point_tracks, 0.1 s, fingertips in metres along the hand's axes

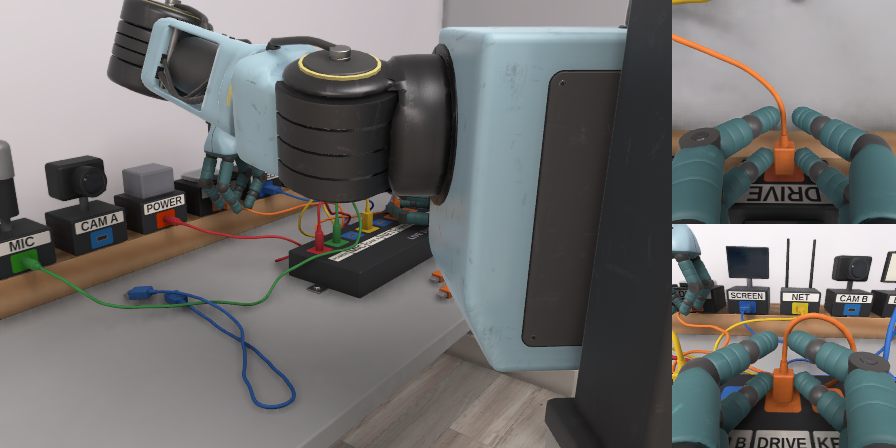R 105 -48 1051, -79 -20 58, 62 -28 73, 6, tips 18 -12 130, 19 10 130, -19 15 130, -19 -16 130. L -163 -37 1028, -1 94 34, -62 26 -74, 8, tips 18 13 130, 19 -11 130, -19 -16 130, -19 16 131. Base. Camera 369, 0 -95 -32
0: (463.8, 207.7, 0.981)
1: (394.0, 196.1, 1.042)
2: (402.4, 192.2, 1.060)
3 thumb: (0.018, -0.012, 0.130)
4 index: (0.019, 0.010, 0.130)
5 middle: (-0.019, 0.015, 0.130)
6 ring: (-0.019, -0.016, 0.130)
10: (230.7, 126.7, 0.987)
11: (227.8, 202.2, 1.017)
12: (240.4, 198.3, 1.038)
13 thumb: (0.018, 0.013, 0.130)
14 index: (0.019, -0.011, 0.130)
15 middle: (-0.019, -0.016, 0.130)
16 ring: (-0.019, 0.016, 0.131)
base: (0.000, 0.000, 0.000)

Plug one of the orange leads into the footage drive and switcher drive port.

0: (470.7, 209.4, 0.974)
1: (395.7, 199.6, 1.025)
2: (412.5, 191.6, 1.063)
3 thumb: (0.019, -0.024, 0.131)
4 index: (0.019, 0.024, 0.131)
5 middle: (-0.019, 0.023, 0.131)
6 ring: (-0.019, -0.023, 0.131)
10: (230.2, 119.5, 0.983)
11: (221.3, 197.3, 1.004)
12: (245.6, 190.0, 1.043)
13 thumb: (0.018, 0.024, 0.131)
14 index: (0.019, -0.024, 0.131)
15 middle: (-0.019, -0.023, 0.131)
16 ring: (-0.019, 0.023, 0.131)
